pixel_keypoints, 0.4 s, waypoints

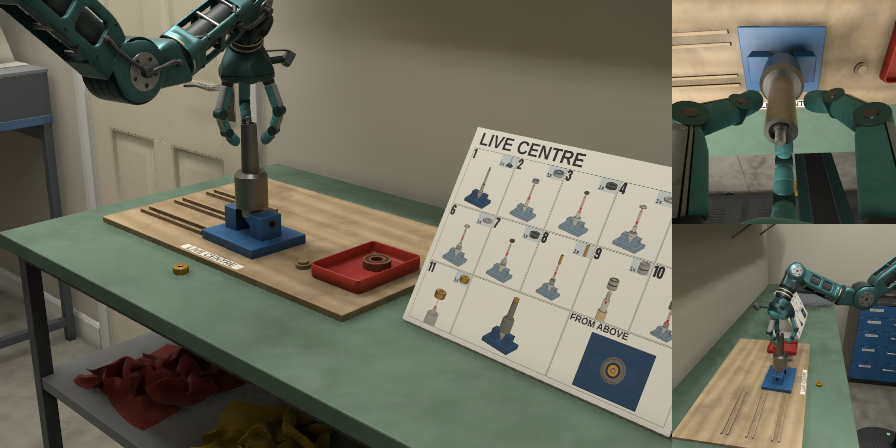R -148 -154 1524, 2 95 32, 20 31 -93, 43, tips 0 -30 152, 25 15 153, -26 15 152. Camera 552, -1 -95 -32

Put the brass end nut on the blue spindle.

R406213485407315485411325487t500500500i501500500m500500500
